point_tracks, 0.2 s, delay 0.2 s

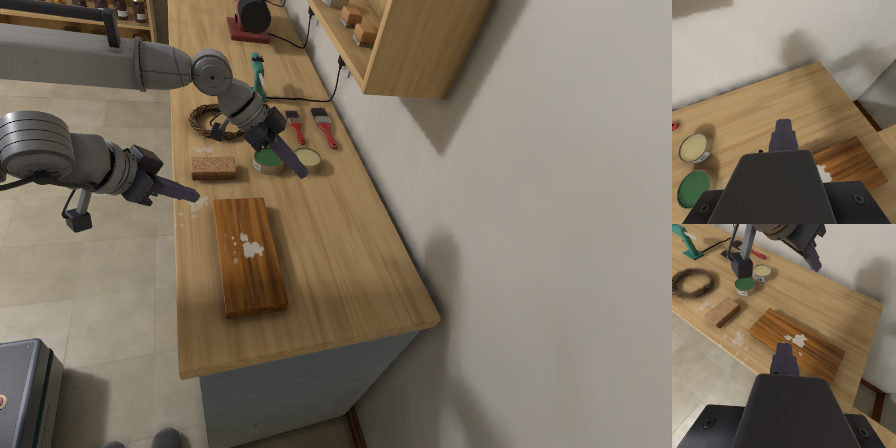R -249 -50 615, 32 14 94, 71 62 -33, 0. L -70 -106 723, 54 57 62, -1 74 -67, 0. Camera 676, 23 -65 -72
0: (129.1, 175.0, 0.503)
1: (185.7, 190.2, 0.618)
2: (192.5, 197.1, 0.612)
10: (260.3, 125.8, 0.649)
11: (299.9, 173.2, 0.716)
12: (300.7, 166.8, 0.729)

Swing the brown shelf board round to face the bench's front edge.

0: (134.4, 199.1, 0.537)
1: (187.2, 209.1, 0.653)
2: (193.6, 215.9, 0.646)
10: (258.4, 147.1, 0.683)
11: (296.4, 190.4, 0.750)
12: (297.2, 183.9, 0.763)
